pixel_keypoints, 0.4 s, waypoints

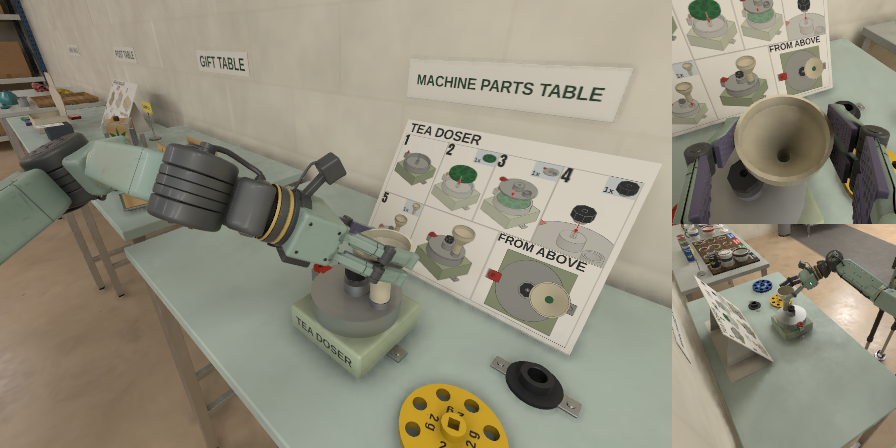R 63 33 449, 81 27 52, 37 45 -81, 78. Camera 425, -1 -87 -49

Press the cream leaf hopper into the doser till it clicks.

R473516521532528509562579532
